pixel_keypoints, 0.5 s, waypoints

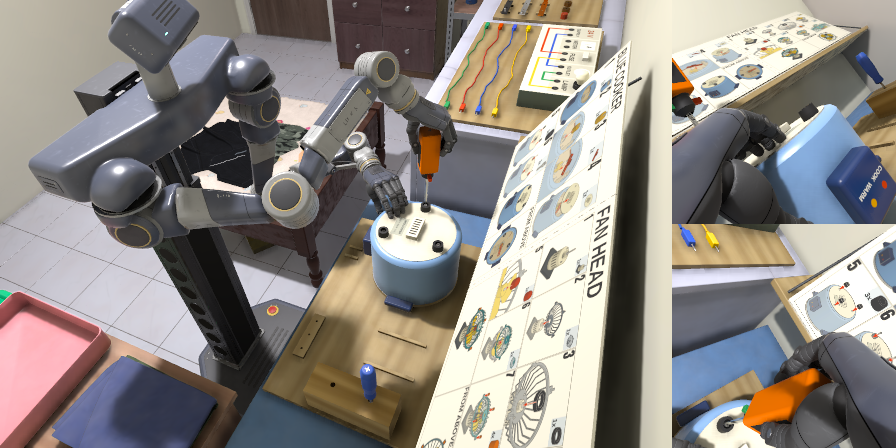R 209 -173 1045, 10 71 69, 99 -13 -1, 36, tips 15 19 124, 21 70 125, 4 70 125, -12 70 121, -27 66 109. L 133 -24 1208, 32 95 0, -16 6 99, 84, tips 15 3 124, 21 -96 125, 4 -97 125, -12 -97 122, -27 -96 107. Base. Camera 1003, -10 -70 -71

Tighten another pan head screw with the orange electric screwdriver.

R594320509582392508600389508t500534489i499480494m499491497r500494499l500500500 L536422501546488497555486510t500501500i500509501m500506500r500500500l499498499 B500500500
